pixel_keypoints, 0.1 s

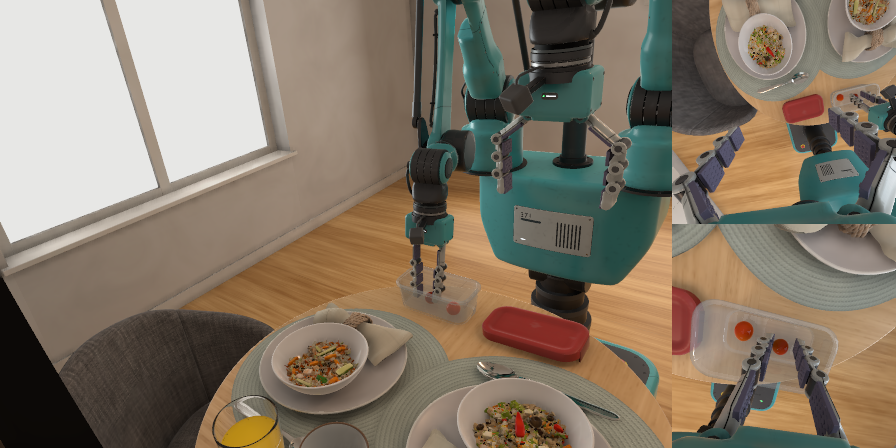R 188 134 960, 4 95 32, -77 -18 61, 31. L 280 -33 607, 14 90 41, -72 -19 67, 116. Camera 1328, -14 -90 -41

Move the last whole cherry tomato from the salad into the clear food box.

R591509498602597496577586500 L715348546667464549763497536
